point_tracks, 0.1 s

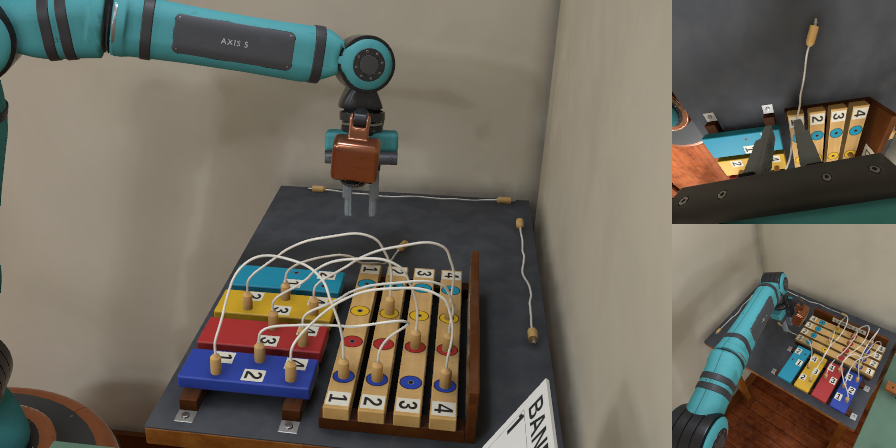R 39 -26 1262, -1 97 24, 100 3 -6, 27. Base. Camera 642, 0 -90 -43
0: (360.9, 130.7, 1.233)
1: (344.7, 206.4, 1.264)
2: (374.3, 207.1, 1.261)
base: (0.000, 0.000, 0.000)

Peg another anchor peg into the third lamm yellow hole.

0: (376.5, 129.8, 1.241)
1: (360.0, 201.7, 1.289)
2: (388.7, 204.0, 1.280)
